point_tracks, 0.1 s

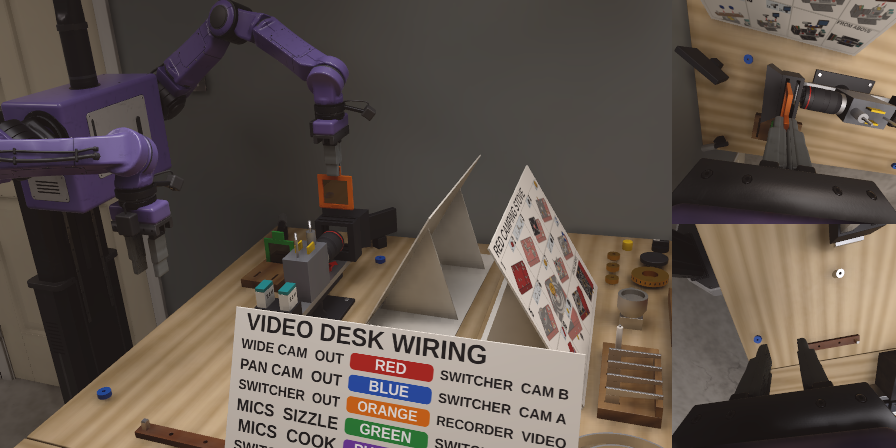R -332 76 1230, 7 93 37, 92 8 -39, 36. L -5 -124 1567, 6 92 38, -37 37 -85, 5. Base. Camera 755, -8 -92 -37
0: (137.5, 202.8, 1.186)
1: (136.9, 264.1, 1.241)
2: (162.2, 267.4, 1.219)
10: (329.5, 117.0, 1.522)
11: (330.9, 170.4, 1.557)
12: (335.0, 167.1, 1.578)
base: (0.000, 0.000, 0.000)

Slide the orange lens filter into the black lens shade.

0: (137.1, 202.4, 1.186)
1: (136.6, 263.8, 1.241)
2: (161.8, 267.1, 1.219)
10: (330.5, 122.6, 1.526)
11: (332.7, 175.4, 1.563)
12: (336.0, 172.7, 1.580)
